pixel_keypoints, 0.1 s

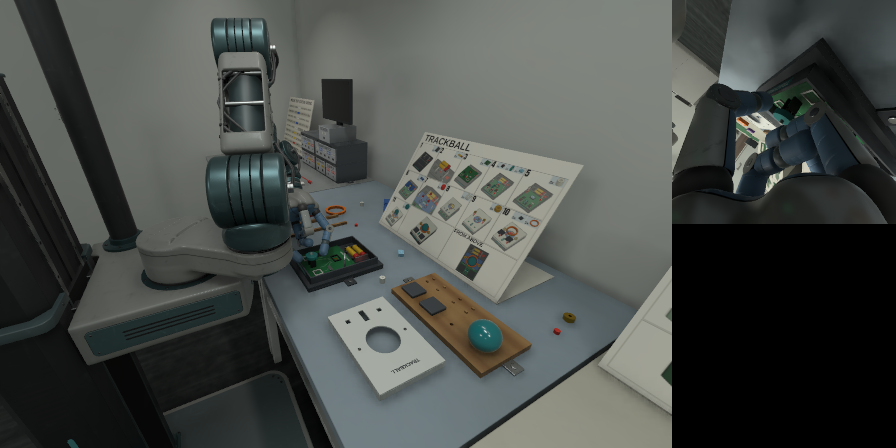R -61 67 711, 32 91 -26, 90 -20 39, 42, tips 0 -30 157, -14 0 130, 0 30 157, 23 0 97. Base. Camera 1224, -2 -89 -45

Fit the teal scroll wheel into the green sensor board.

R459474501461547502485537502t500500500i497500497m500500500r501500501 B500500500
